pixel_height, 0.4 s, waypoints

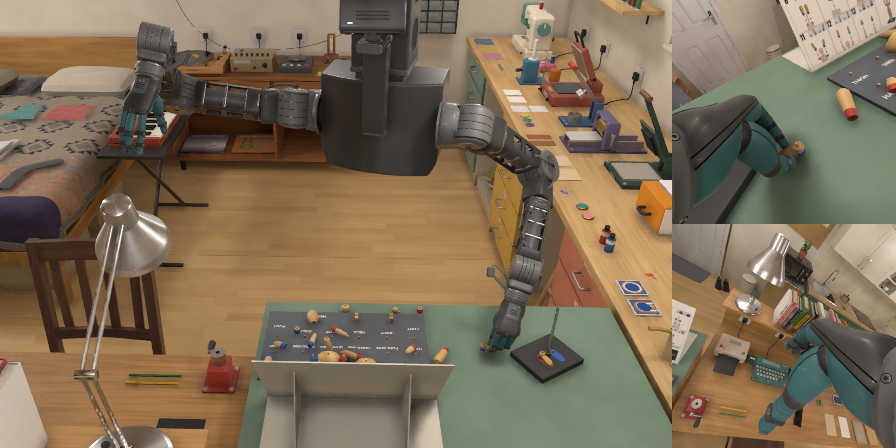R -422 576 1314, 0 100 0, -28 0 -96, 96, tips 15 -12 123, 21 106 124, 4 106 125, -13 107 122. L 415 1159 1266, -26 97 4, 20 1 98, 4, tips 15 -34 124, 16 -61 125, 7 -44 69, -10 -40 61. Base. Camera 1186, 0 52 85, 100 0 0

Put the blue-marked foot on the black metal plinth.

Rt500500500 L491339049500500500496t501496499i501504499m500500498r500499499 B500500500
